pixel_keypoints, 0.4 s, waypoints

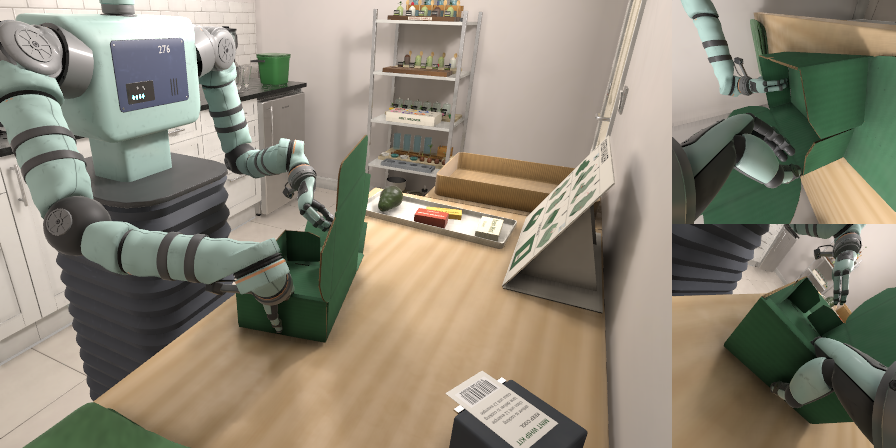R -99 179 834, -1 91 42, 29 -40 87, 4, tips 12 32 102, 16 48 104, 4 49 103. L -11 4 1021, 74 67 5, 27 -37 89, 13, tips 12 -22 104, 17 -48 105, 3 -50 105. Base. Camera 528, 2 -91 -41

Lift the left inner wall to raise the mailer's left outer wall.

R441566502441656506445647501t505528485i501482492m500494498 L472402544495473560489479540t501508500i500484500m500486500 B500500500
